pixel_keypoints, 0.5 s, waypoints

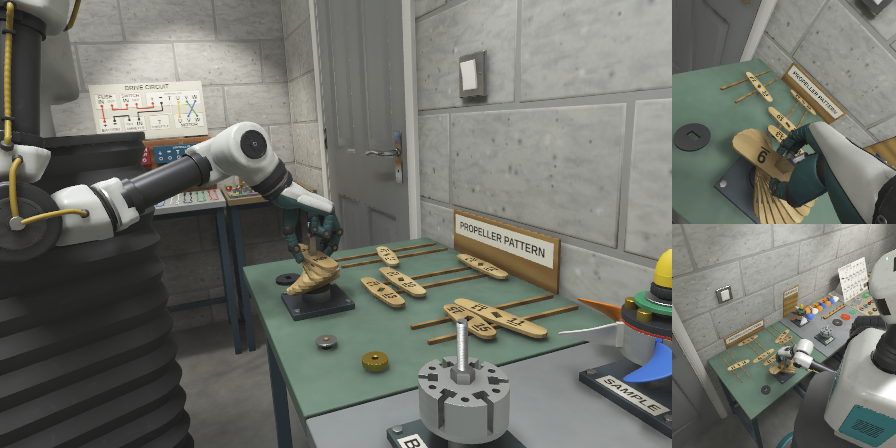R -41 50 789, 9 96 25, 88 -19 43, 32, tips 15 22 124, 24 70 125, 6 70 125, -10 43 56, -22 42 51. Base. Camera 322, -7 -97 -22

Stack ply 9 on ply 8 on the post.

R469444501460549499491538503t500495500i500505500m500505500r500500500l500500500 B500500500
